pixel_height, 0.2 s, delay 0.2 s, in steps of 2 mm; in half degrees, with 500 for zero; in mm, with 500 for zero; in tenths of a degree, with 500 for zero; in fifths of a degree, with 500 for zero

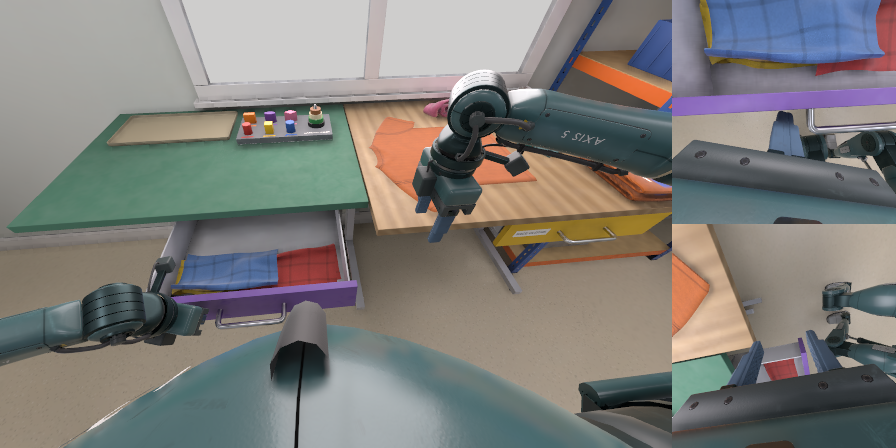R 168 340 306, 0 100 1, 10 1 -99, 60. L -291 532 201, 4 95 31, 99 1 -16, 0. Base. Head -6 49. Camera 1244, 0 75 66, 100 0 0

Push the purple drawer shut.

L200309356503500499500 B500500500 E500500
